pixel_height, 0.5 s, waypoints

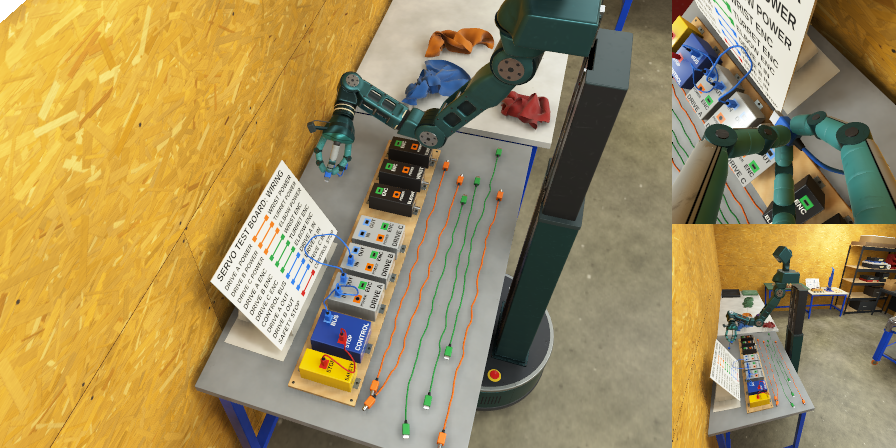R -84 1295 1227, -29 83 -47, -1 48 88, 6, tips 0 -2 143, 14 8 150, -14 8 150. Base. Camera 1556, -4 78 62, 100 5 0

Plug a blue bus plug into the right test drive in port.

R345191213559475523502t500500500i469487477m531487477 B500500501
